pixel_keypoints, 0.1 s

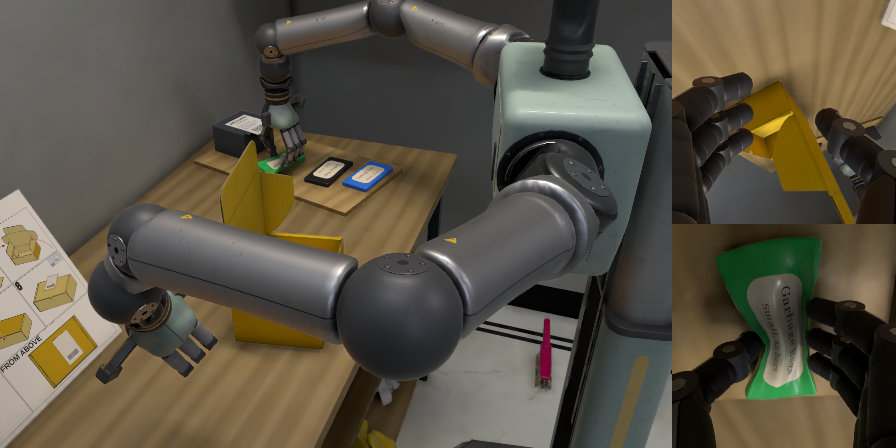R -136 -171 1676, 2 84 53, 84 28 -48, 31, tips 0 -25 145, 23 24 147, 0 24 146, -23 25 147. L -223 157 930, 1 38 92, -77 -58 25, 45, tips 0 32 145, 23 -30 147, 0 -30 147, -23 -30 147. Base. Camera 799, -2 -84 -54

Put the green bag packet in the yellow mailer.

R442320494438385493452390495t500502500i500498499m500499500r500497500 L319634499324645499357688499t500500500i500501500m500500500r500500500 B500500500
